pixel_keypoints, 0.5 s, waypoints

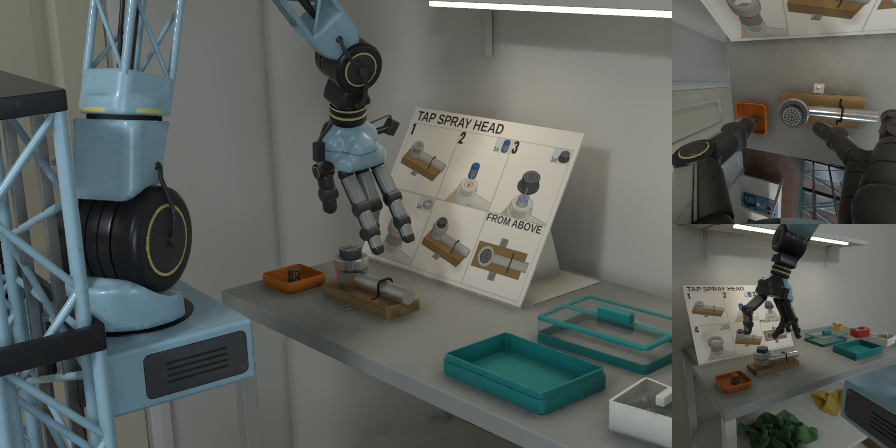R 20 -15 1872, 0 86 52, 57 42 -71, 79, tips 0 -53 176, 30 123 158, 0 50 178, -30 123 159. Camera 628, -5 -96 -27

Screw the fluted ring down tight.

R514384486483450488536485506t500499500i500501499m500500500r500501499
